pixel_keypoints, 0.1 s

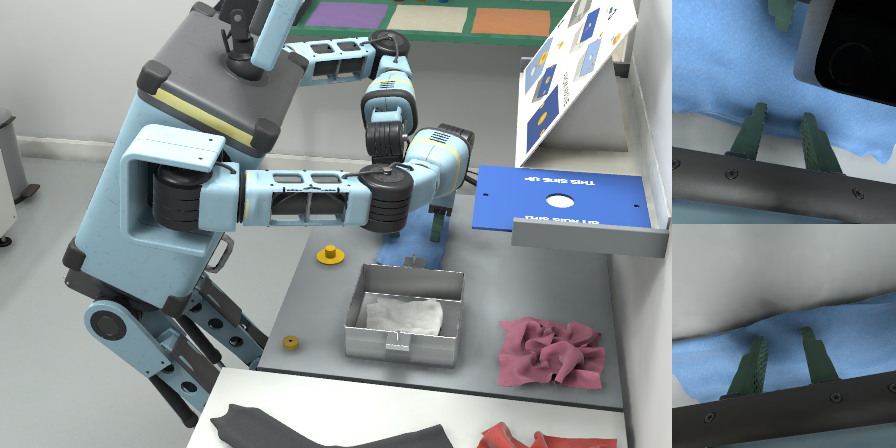R 212 14 1878, -9 83 55, -20 53 -83, 36. L 128 4 1897, 14 85 51, -19 53 -83, 36. Base. Camera 1041, -2 -84 -53

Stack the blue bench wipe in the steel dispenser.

R608439501 L552430501 B500500500
